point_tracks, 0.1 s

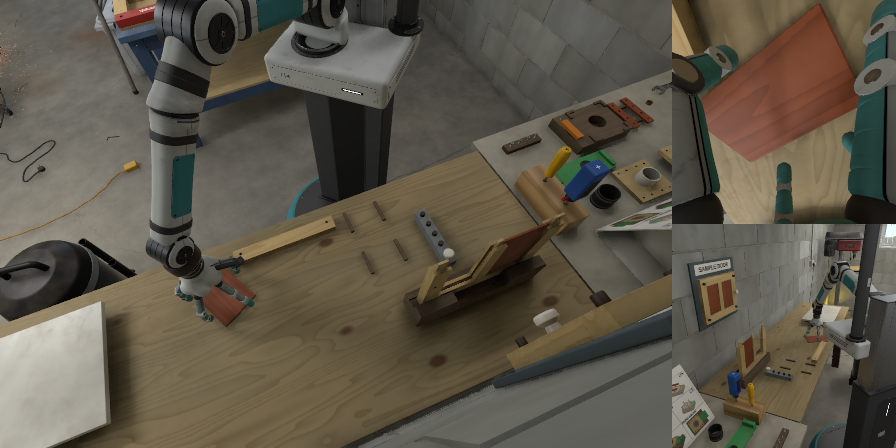R -315 174 926, 7 50 86, -63 69 -35, 126, tips 0 -71 147, 100 -32 140, 42 58 147, -42 58 147, -112 -36 129. Base. Camera 906, -7 -50 -86
0: (196.3, 271.6, 0.823)
1: (235.4, 268.7, 0.952)
2: (193.3, 311.0, 0.900)
3: (0.000, -0.071, 0.147)
4: (0.100, -0.032, 0.140)
5: (0.042, 0.058, 0.147)
6: (-0.042, 0.058, 0.147)
7: (-0.112, -0.036, 0.129)
base: (0.000, 0.000, 0.000)

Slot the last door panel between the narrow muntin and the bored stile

0: (196.3, 272.7, 0.822)
1: (235.5, 269.6, 0.952)
2: (193.2, 312.1, 0.900)
3: (0.000, -0.072, 0.147)
4: (0.099, -0.033, 0.140)
6: (-0.041, 0.057, 0.147)
